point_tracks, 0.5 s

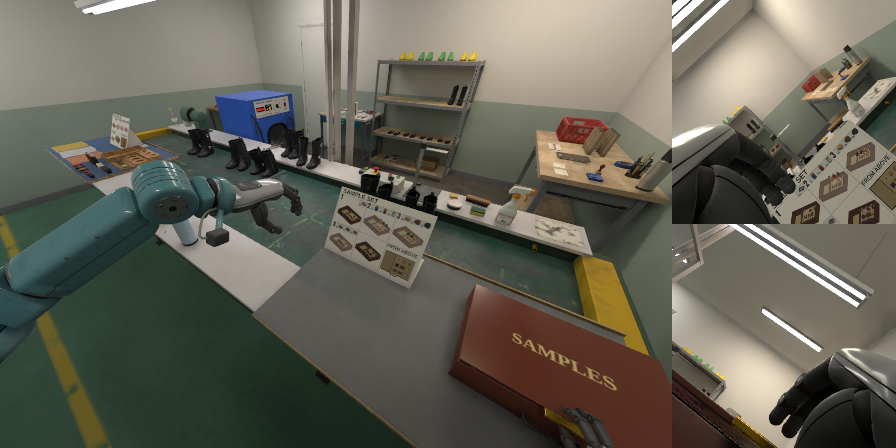R 499 425 482, 30 -14 94, 20 -96 -21, 24, tips 15 27 124, 21 67 125, 4 66 125. L -108 -10 490, 28 53 80, -62 74 -27, 41, tips 15 -19 124, 21 -75 125, 4 -75 125. Base. Head 0 37. Camera 742, 0 -80 -60
0: (616.4, 491.7, 0.368)
1: (562.9, 428.6, 0.486)
2: (571.4, 412.6, 0.477)
3: (0.015, 0.027, 0.124)
4: (0.021, 0.067, 0.125)
5: (0.004, 0.066, 0.125)
10: (254.6, 180.7, 0.395)
11: (276.0, 228.7, 0.482)
12: (295.1, 208.2, 0.499)
13: (0.015, -0.019, 0.124)
14: (0.021, -0.075, 0.125)
15: (0.004, -0.075, 0.125)
base: (0.000, 0.000, 0.000)
head: (0.001, 0.649)

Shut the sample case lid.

0: (612.9, 492.1, 0.373)
1: (560.9, 429.3, 0.491)
2: (568.8, 414.2, 0.482)
3: (0.016, 0.029, 0.124)
4: (0.021, 0.066, 0.126)
10: (254.5, 180.8, 0.395)
11: (275.9, 228.7, 0.482)
12: (295.1, 208.2, 0.499)
13: (0.016, -0.019, 0.124)
head: (0.003, 0.648)
